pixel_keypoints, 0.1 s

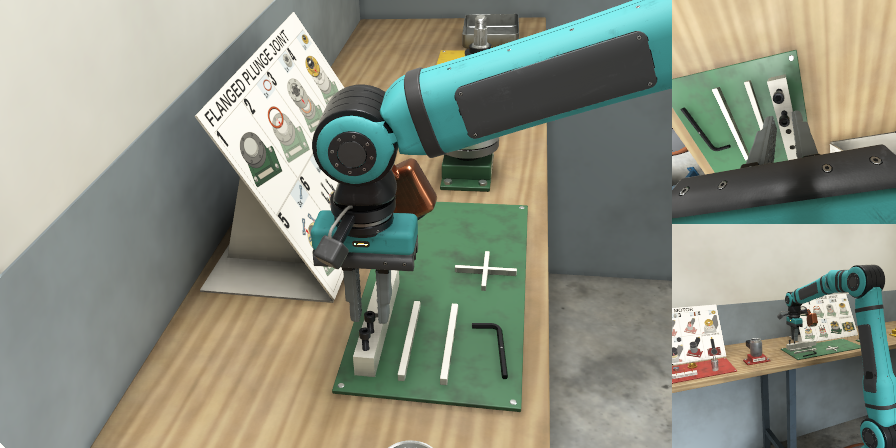R 39 100 917, 7 85 51, -98 -4 21, 22. Camera 1427, -8 -85 -51

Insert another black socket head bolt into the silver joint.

R526494500540626502523624497
